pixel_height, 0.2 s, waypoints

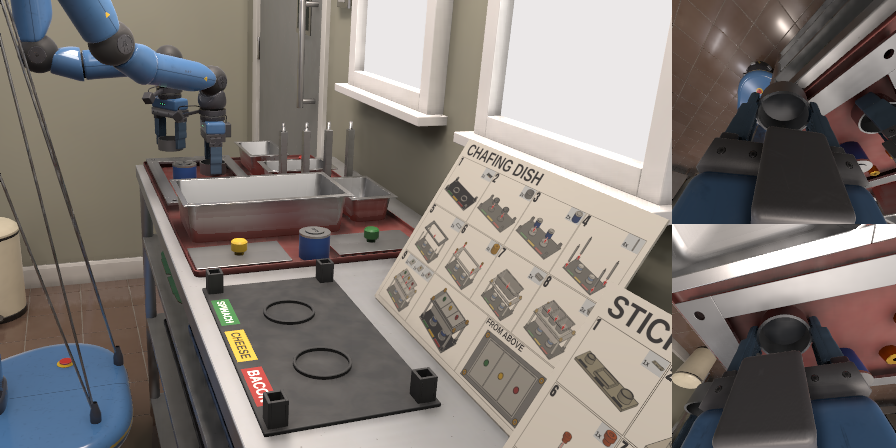R -304 467 1810, 0 100 0, 34 0 -94, 68. L -437 431 1911, 0 100 0, 81 0 -58, 67. Base. Camera 490, 1 32 95, 100 -4 0

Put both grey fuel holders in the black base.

R212165023500499500490 L170141060500500500491 B500500500
